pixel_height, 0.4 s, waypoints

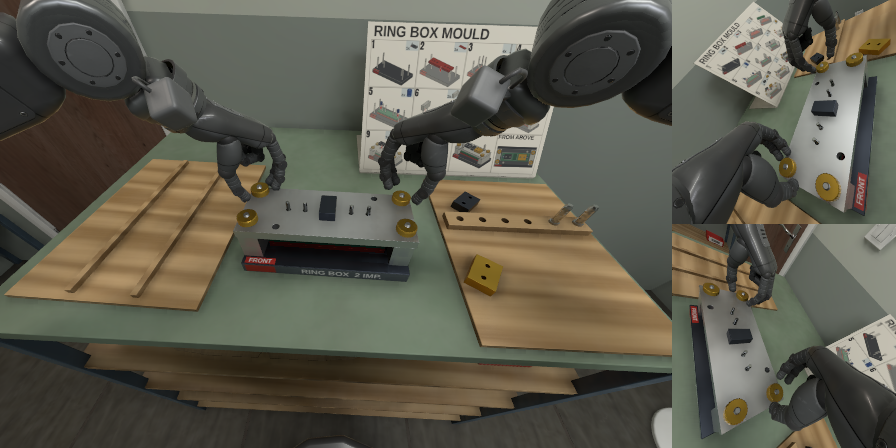R 110 225 291, 0 100 0, -62 0 78, 34, tips 15 23 124, 24 71 126, 7 72 125, -10 40 66, -22 39 60. L -117 240 305, 0 100 0, -72 0 -69, 34, tips 15 -22 124, 23 -71 125, 6 -71 125, -10 -40 66, -21 -39 60. Base. Head -4 30. Camera 336, 2 73 69, 100 -2 0

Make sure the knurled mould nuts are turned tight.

R405183117500461500501t500500500i500500500m500500501r500500500l500500500 L258186096501444500499t500500500i500500501m500500500r500500500l501500500 B500500500 E501500
